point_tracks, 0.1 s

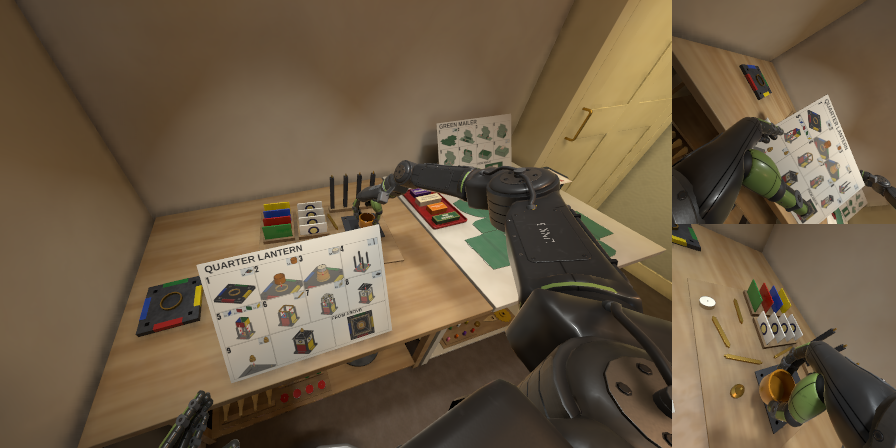R 101 -20 834, 0 74 67, -79 -41 45, 42, tips 15 17 124, 24 74 125, 7 74 125, -10 43 56, -22 41 51. L -204 331 424, 61 -58 53, 75 21 -63, 96, tips 15 12 123, 21 -106 124, 4 -106 125, -13 -107 122, -28 -104 102. Base. Camera 680, -1 -75 -66
0: (369.0, 186.4, 0.754)
1: (373.7, 220.7, 0.820)
2: (357.7, 213.2, 0.848)
3: (0.015, 0.017, 0.124)
4: (0.024, 0.074, 0.125)
5: (0.007, 0.074, 0.125)
6: (-0.010, 0.043, 0.056)
7: (-0.022, 0.041, 0.051)
10: (140.3, 504.7, 0.360)
11: (230.2, 447.3, 0.387)
12: (199.4, 398.2, 0.460)
13: (0.015, 0.012, 0.123)
14: (0.021, -0.106, 0.124)
15: (0.004, -0.106, 0.125)
16: (-0.013, -0.107, 0.122)
17: (-0.028, -0.104, 0.102)
base: (0.000, 0.000, 0.000)

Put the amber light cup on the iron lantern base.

0: (367.2, 186.5, 0.759)
1: (370.2, 219.8, 0.829)
2: (358.2, 214.1, 0.850)
3: (0.016, 0.032, 0.121)
4: (0.024, 0.067, 0.124)
5: (0.006, 0.067, 0.123)
7: (-0.021, 0.041, 0.051)
10: (140.2, 500.3, 0.364)
11: (229.1, 443.9, 0.391)
12: (199.0, 395.7, 0.465)
base: (0.043, 0.014, 0.082)
